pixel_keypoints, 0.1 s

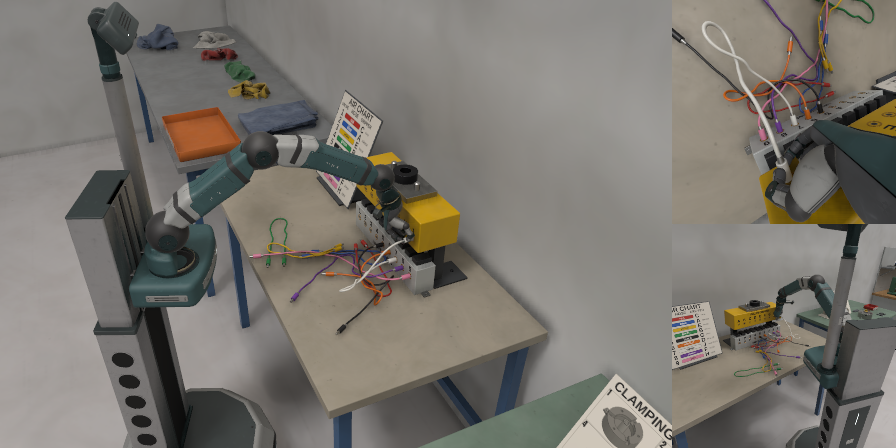R 227 53 1784, 70 71 6, -33 25 91, 2, tips 21 35 105, 19 58 108, 7 46 62. Base. Camera 2060, -1 -83 -56

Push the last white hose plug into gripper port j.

R548482501576523503575524498t499521488i504480486m500500500 B500500500
